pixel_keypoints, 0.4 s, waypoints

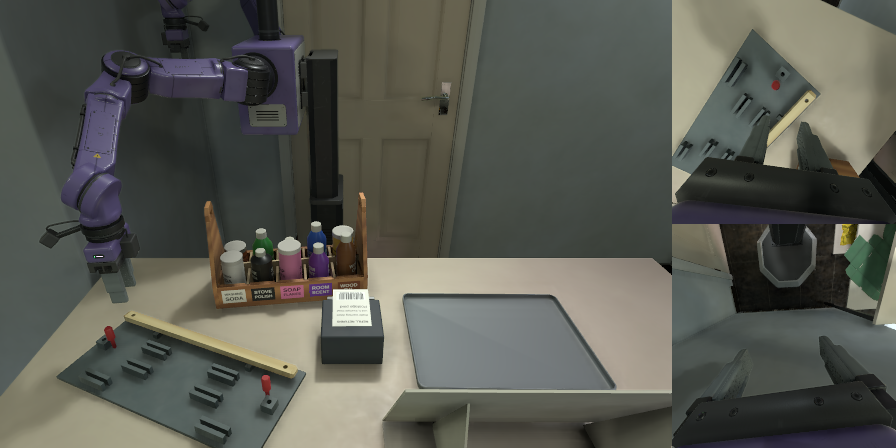R -492 -496 1345, 1 87 49, 11 48 -87, 94. L -415 126 812, 0 87 49, -13 -49 86, 39. Base. Camera 640, -1 -87 -49

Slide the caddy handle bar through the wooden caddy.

R341210500 L349563501370624498351653502 B500500500
